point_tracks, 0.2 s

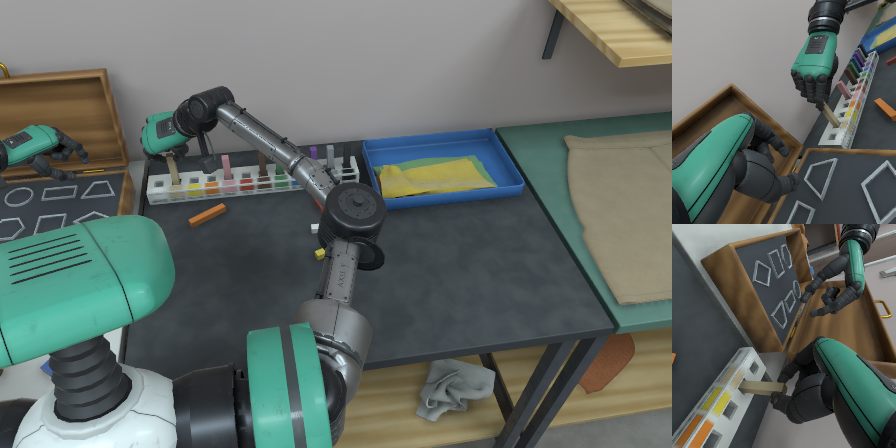R -340 -136 1092, -13 22 97, -98 13 -16, 3, tips 16 34 124, 16 60 125, 7 44 68, -10 41 61, -21 40 55. L -503 -111 1033, 29 35 89, -56 82 -14, 12, tips 15 -28 125, 16 -67 126, 6 -43 74, -10 -40 66, -22 -39 59. Base. Camera 1593, 1 -70 -72
0: (157.4, 134.0, 0.976)
1: (174.3, 156.1, 1.093)
2: (162.9, 157.2, 1.090)
3: (0.016, 0.034, 0.124)
4: (0.016, 0.060, 0.125)
5: (0.007, 0.044, 0.068)
6: (-0.010, 0.041, 0.061)
7: (-0.021, 0.040, 0.055)
10: (25.1, 134.8, 0.926)
11: (69.7, 172.6, 1.031)
12: (80.2, 159.1, 1.036)
13: (0.015, -0.028, 0.125)
14: (0.016, -0.067, 0.126)
15: (0.006, -0.043, 0.074)
16: (-0.010, -0.040, 0.066)
17: (-0.022, -0.039, 0.059)
base: (0.000, 0.000, 0.000)

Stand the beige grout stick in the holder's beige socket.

0: (158.6, 136.4, 0.980)
1: (174.8, 158.2, 1.097)
2: (164.5, 159.2, 1.094)
3: (0.016, 0.038, 0.123)
4: (0.016, 0.056, 0.124)
6: (-0.010, 0.041, 0.060)
7: (-0.020, 0.040, 0.055)
10: (25.3, 134.8, 0.927)
11: (69.9, 172.5, 1.031)
12: (80.3, 159.2, 1.036)
13: (0.015, -0.027, 0.125)
16: (-0.010, -0.040, 0.065)
17: (-0.021, -0.039, 0.059)
